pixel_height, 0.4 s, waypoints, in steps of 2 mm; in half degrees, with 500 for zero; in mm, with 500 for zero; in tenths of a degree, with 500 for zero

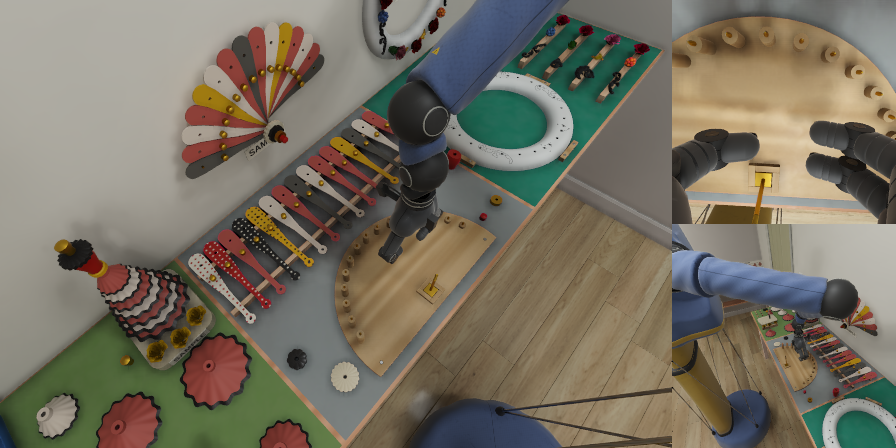R 100 742 383, -2 100 1, 69 1 72, 40, tips 0 -32 159, 15 30 160, -15 30 160. Base. Camera 1590, -6 86 51, 100 8 0

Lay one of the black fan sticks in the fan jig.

R396186424500505499501t500500500i500500500m500500500 B500500500
